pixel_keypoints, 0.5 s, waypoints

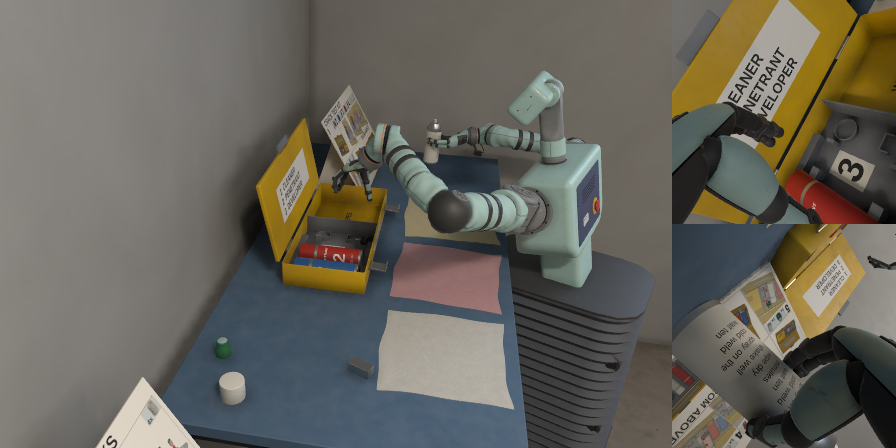R 350 -301 2195, -81 -22 54, -58 39 -71, 45, tips 14 12 105, 17 70 105, 3 70 105. L 47 -82 1646, -2 87 49, 83 28 -48, 81, tips 12 10 103, 17 -89 104, 3 -90 105. Base. Camera 946, 2 -87 -49

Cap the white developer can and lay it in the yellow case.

R626361479597350478591356482t500532490i499477496m500487497 L518390500t500500500i500500500m500500500 B500500500
